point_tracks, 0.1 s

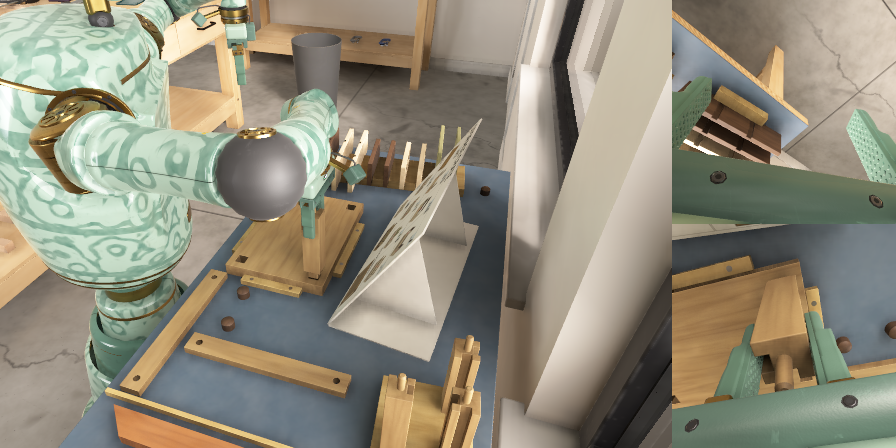R -41 1 881, 0 80 60, -31 57 -76, 34. L -241 -385 1217, 0 80 60, -19 -59 78, 110. Base. Camera 682, 0 -80 -60
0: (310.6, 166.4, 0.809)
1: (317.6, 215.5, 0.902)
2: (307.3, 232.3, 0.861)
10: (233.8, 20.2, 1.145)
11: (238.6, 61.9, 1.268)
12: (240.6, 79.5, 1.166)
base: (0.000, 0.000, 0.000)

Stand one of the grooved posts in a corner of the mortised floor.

0: (310.6, 169.1, 0.813)
1: (316.6, 219.4, 0.901)
2: (308.4, 232.9, 0.868)
10: (233.7, 20.2, 1.145)
11: (238.5, 61.9, 1.268)
12: (240.5, 79.5, 1.166)
